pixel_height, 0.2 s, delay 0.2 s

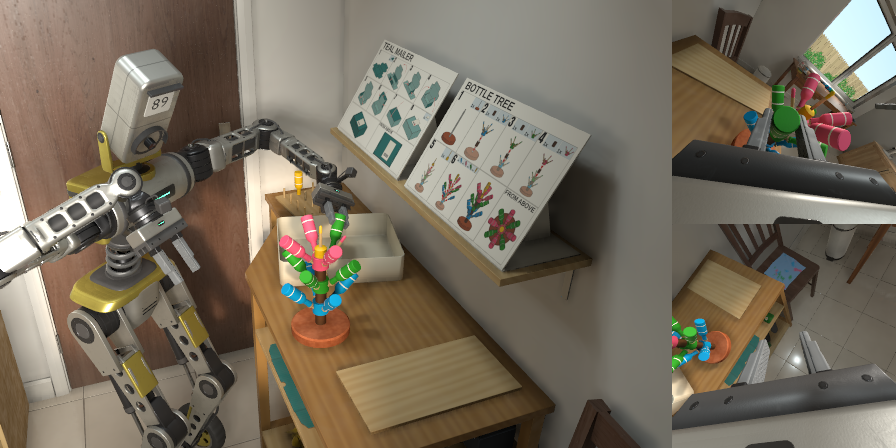R -296 673 1042, 54 79 -27, -45 0 -89, 43. L 17 776 1457, 17 23 -96, -85 -46 -26, 32. Base. Camera 1047, 1 47 88, 100 -1 0

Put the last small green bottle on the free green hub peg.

R184270374 L338222270498501499494 B500500500
